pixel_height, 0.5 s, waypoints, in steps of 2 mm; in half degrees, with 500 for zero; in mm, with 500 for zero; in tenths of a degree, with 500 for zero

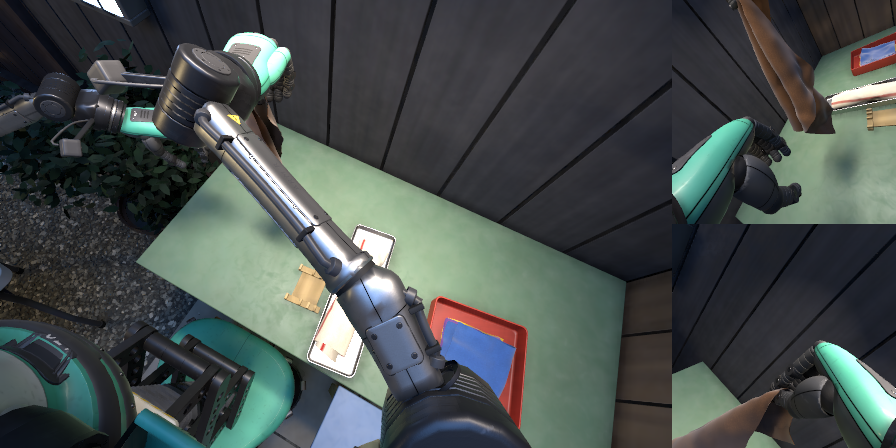R -97 335 374, 6 93 36, 14 -36 92, 0, tips 16 42 125, 24 50 126, 3 48 126, -12 47 122, -27 49 109. L -279 541 403, 28 96 -3, -94 26 -22, 37, tips 15 -21 125, 21 -73 126, 4 -73 126, -12 -74 122, -27 -75 109. Base. Camera 1560, 5 90 43, 100 -5 0

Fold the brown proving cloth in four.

R260088618500500500500t501523490i495485494m501493497l500500500 L202164505467493481501t500500500i500500500m500500500r500500500l500500500 B500500500
